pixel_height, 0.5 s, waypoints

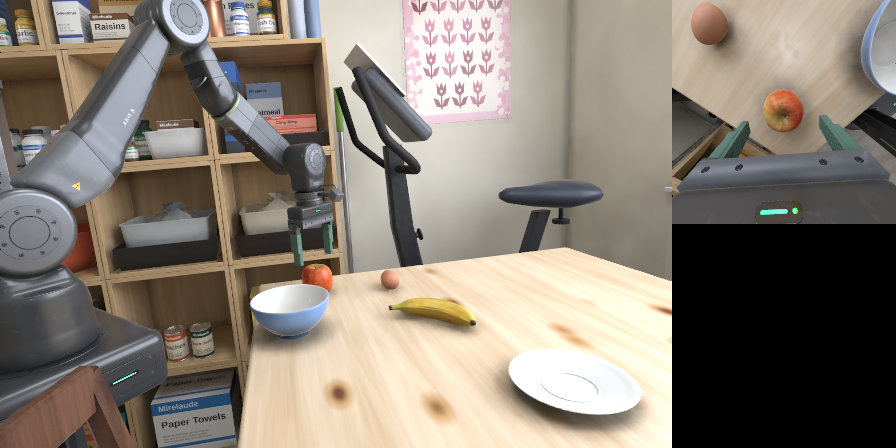R -72 243 934, 0 100 0, -60 0 -80, 100. Camera 338, -1 18 98, 100 8 0

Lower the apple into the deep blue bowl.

R316278035500500500500
